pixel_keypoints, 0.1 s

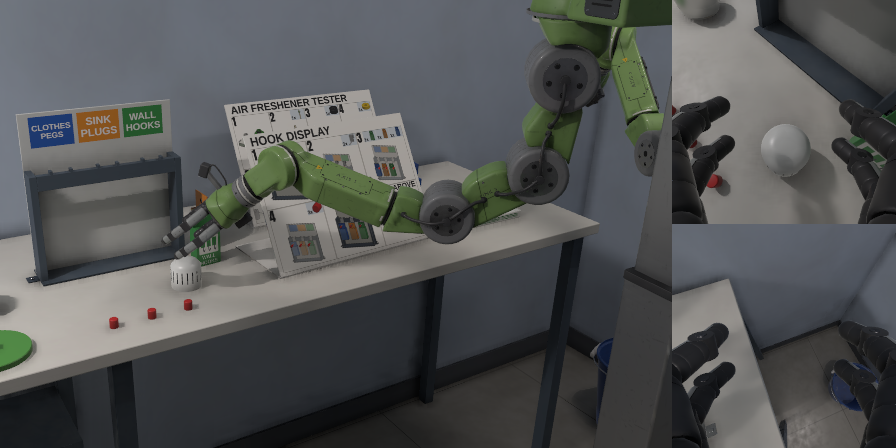R 603 -329 1986, -17 34 92, 98 -5 20, 88, tips 19 -52 147, 18 52 147, -18 52 147, -18 -52 147. L -292 22 1482, -79 51 35, 17 -36 92, 87, tips 18 52 147, 18 -52 147, -18 -52 147, -18 52 147. Base. Camera 691, 3 -93 -37

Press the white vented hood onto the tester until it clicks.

R758270501716306502757305500t500500500i500500500m500499500r500500500 L394468501357500502338533498t500501500i500500500m500500500r500500500 B500500500
